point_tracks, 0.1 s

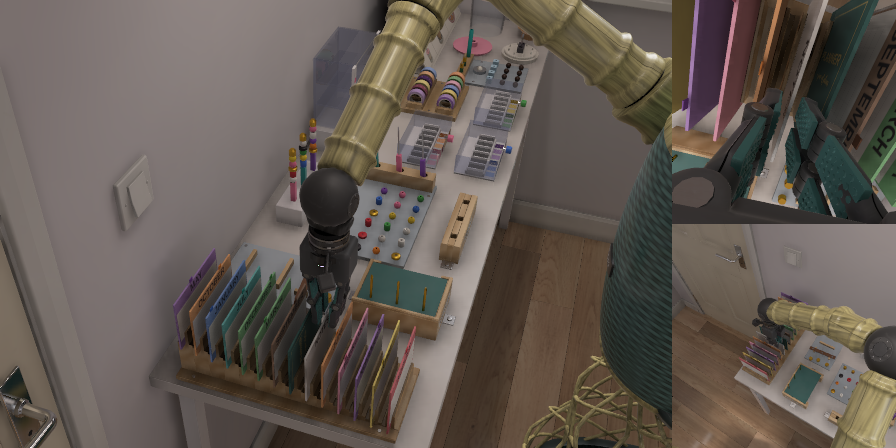R -12 139 1313, -1 78 63, -94 -22 25, 16. Base. Camera 1091, 1 -77 -64
0: (327.9, 252.7, 1.237)
1: (337.8, 310.0, 1.308)
2: (317.3, 304.7, 1.317)
base: (0.000, 0.000, 0.000)

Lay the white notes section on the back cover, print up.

0: (327.8, 254.2, 1.240)
1: (337.5, 311.3, 1.311)
2: (317.0, 306.0, 1.320)
